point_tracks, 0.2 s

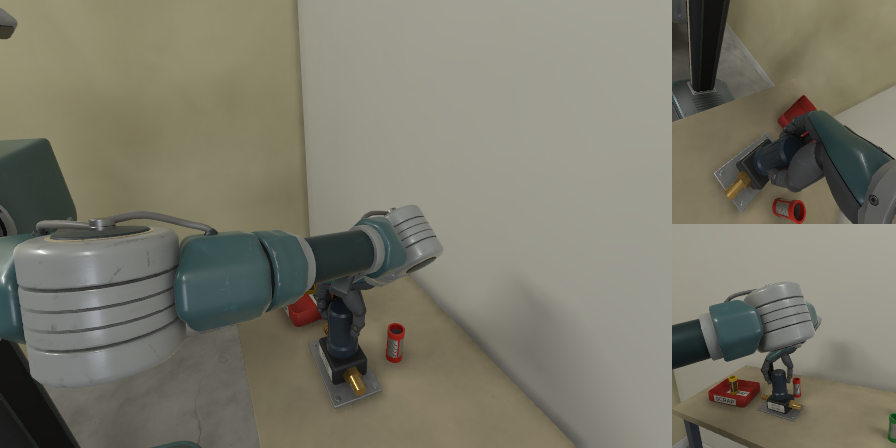R 8 165 589, 0 89 46, -70 -33 64, 48, tips 14 15 124, 21 78 126, 3 78 125, -13 71 121, -27 73 109. Base. Camera 535, -1 -89 -46
0: (340.1, 260.5, 0.534)
1: (354.5, 329.8, 0.567)
2: (326.3, 309.7, 0.610)
3: (0.014, 0.015, 0.124)
4: (0.021, 0.078, 0.126)
5: (0.003, 0.078, 0.125)
6: (-0.013, 0.071, 0.121)
7: (-0.027, 0.073, 0.109)
base: (0.000, 0.000, 0.000)

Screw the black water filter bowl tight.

0: (340.8, 260.1, 0.533)
1: (361.7, 327.9, 0.570)
2: (320.7, 311.0, 0.607)
3: (0.015, 0.007, 0.124)
4: (0.021, 0.084, 0.125)
5: (0.004, 0.084, 0.125)
6: (-0.013, 0.082, 0.121)
7: (-0.027, 0.084, 0.109)
